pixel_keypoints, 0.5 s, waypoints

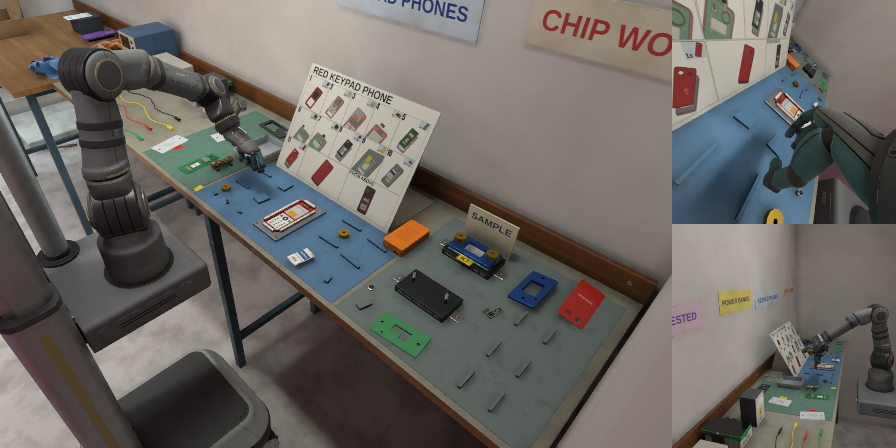R -213 -141 1185, 6 73 68, 70 45 -55, 22, tips 13 16 91, 14 63 92, 6 37 62. Base. Camera 704, 1 -78 -63

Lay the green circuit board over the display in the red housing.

R354330591361382586371391586t500499501i500500500m500500500 B500500500
